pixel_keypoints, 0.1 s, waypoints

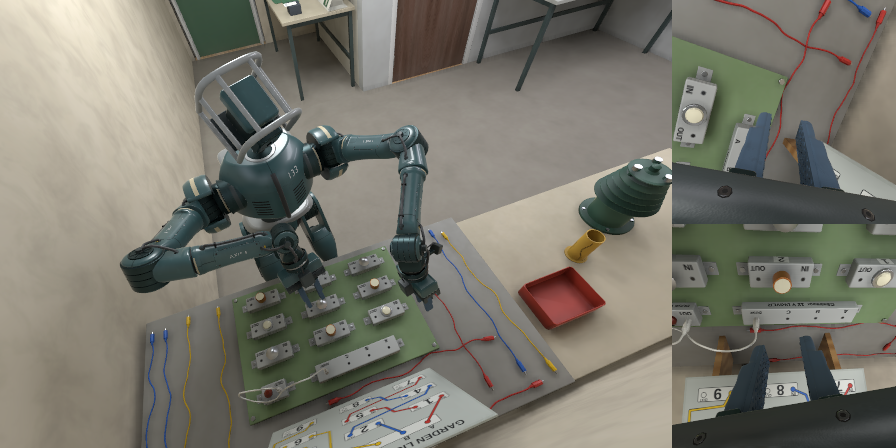R -59 205 822, 33 82 47, 82 -49 29, 30. L 235 207 797, 36 73 58, 38 45 -81, 25. Base. Camera 1005, -9 -59 -80

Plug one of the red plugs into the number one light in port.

R476548533495596536504575544 L585585570604625571596607567 B500500500
